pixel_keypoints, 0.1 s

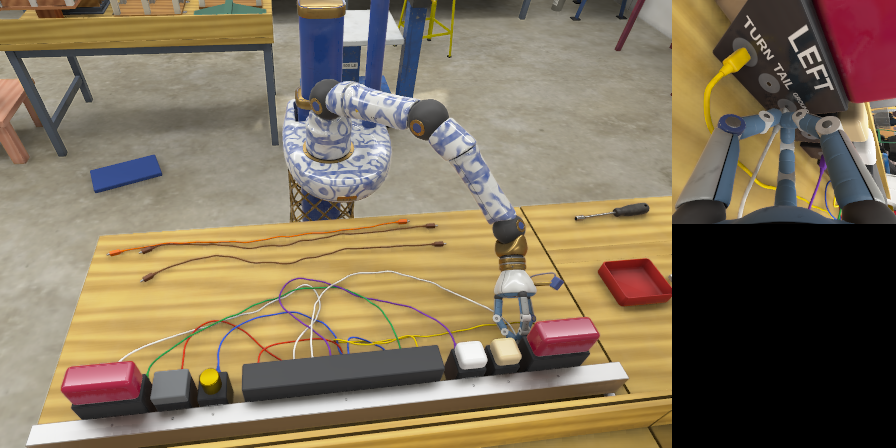R 417 255 1027, 0 97 -24, -86 -12 -50, 2, tips 0 -11 145, 3 1 141, -8 10 146. Base. Camera 962, 2 -70 -72

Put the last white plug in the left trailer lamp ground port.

R677590497684668495680668498t500512493i498498499m511487492 B500500500
